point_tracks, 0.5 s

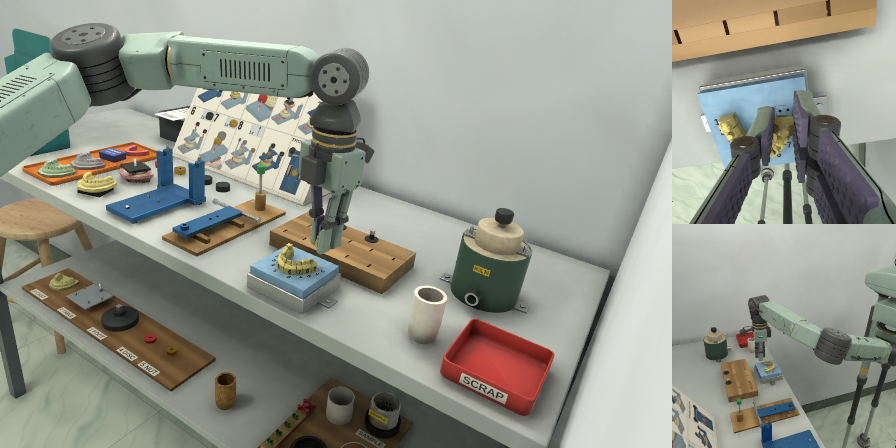R -19 20 803, -10 89 44, 72 37 -58, 14. Base. Camera 461, 10 -89 -43
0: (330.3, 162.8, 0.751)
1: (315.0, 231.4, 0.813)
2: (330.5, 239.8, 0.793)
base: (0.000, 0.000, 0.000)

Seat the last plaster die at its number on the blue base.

0: (326.1, 176.8, 0.758)
1: (312.3, 244.7, 0.818)
2: (325.7, 251.7, 0.802)
